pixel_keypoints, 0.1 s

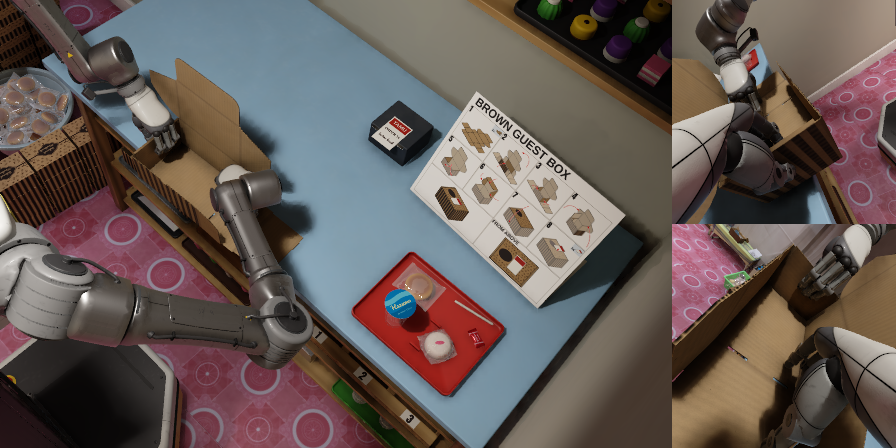R -239 -58 1634, 2 37 93, -70 -66 28, 66, tips 9 -7 133, 17 104 136, 6 47 80, -11 43 71. L -432 -190 1632, -8 50 86, -78 -57 26, 2, tips 18 -46 133, 24 -65 133, 7 -63 136, -11 -65 130. Base. Camera 2213, 8 -50 -86

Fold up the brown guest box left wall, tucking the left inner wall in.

R392433505411482504390450504t500501501i501497501m500500500r500500500 L314335503319380502323385503t492479491i500503499m499514493r500501500 B500500500
